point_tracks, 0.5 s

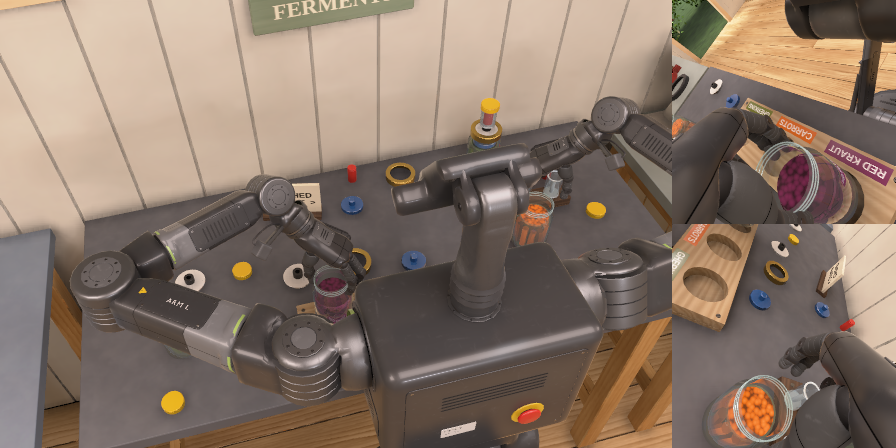R 429 -63 1345, 5 66 75, -100 0 6, 80, tips 15 -1 124, 24 94 125, 6 94 125, -10 41 66, -21 39 59. L -8 109 1213, 5 67 74, -96 -18 23, 59, tips 16 -9 125, 24 -83 125, 7 -83 125, -10 -43 56, -22 -42 51. Base. Camera 1134, -5 -66 -75
0: (551.4, 150.2, 1.256)
1: (563.9, 192.9, 1.343)
2: (515.5, 193.2, 1.348)
3: (0.015, -0.001, 0.124)
4: (0.024, 0.094, 0.125)
5: (0.006, 0.094, 0.125)
6: (-0.010, 0.041, 0.066)
7: (-0.021, 0.039, 0.059)
10: (327.1, 239.9, 1.124)
11: (311.2, 276.8, 1.222)
12: (351.0, 285.1, 1.204)
13: (0.016, -0.009, 0.125)
14: (0.024, -0.083, 0.125)
15: (0.007, -0.083, 0.125)
16: (-0.010, -0.043, 0.056)
17: (-0.022, -0.042, 0.051)
base: (0.000, 0.000, 0.000)

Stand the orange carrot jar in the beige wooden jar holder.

0: (549.6, 155.1, 1.264)
1: (562.5, 197.1, 1.350)
2: (514.2, 197.6, 1.357)
5: (0.006, 0.095, 0.125)
6: (-0.010, 0.040, 0.066)
10: (327.3, 239.6, 1.123)
11: (315.0, 277.2, 1.219)
12: (347.5, 284.0, 1.205)
13: (0.018, -0.041, 0.119)
14: (0.023, -0.067, 0.123)
15: (0.006, -0.066, 0.121)
16: (-0.010, -0.044, 0.056)
17: (-0.021, -0.041, 0.052)
